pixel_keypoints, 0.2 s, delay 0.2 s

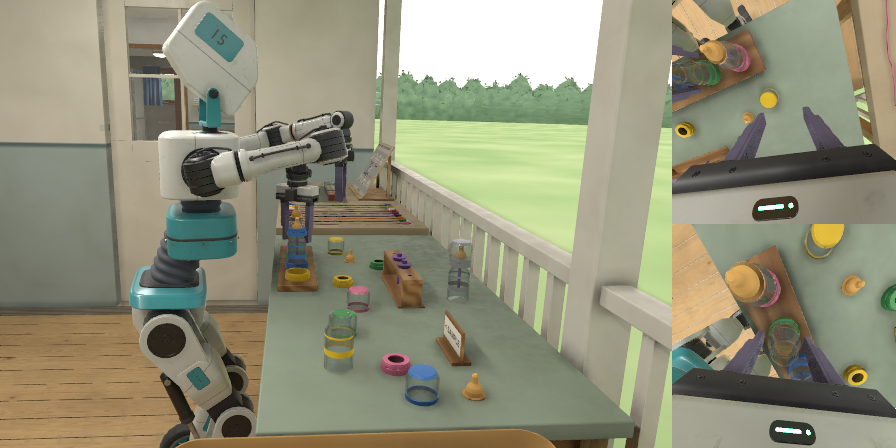R -123 41 1687, -2 98 22, 88 12 -45, 72. L 15 -97 1850, -2 98 21, 16 -21 97, 70. Base. Camera 493, 2 -98 -21

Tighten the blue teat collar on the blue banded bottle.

R461444495448497495473503495 L504405500505454500501460500 B500500500
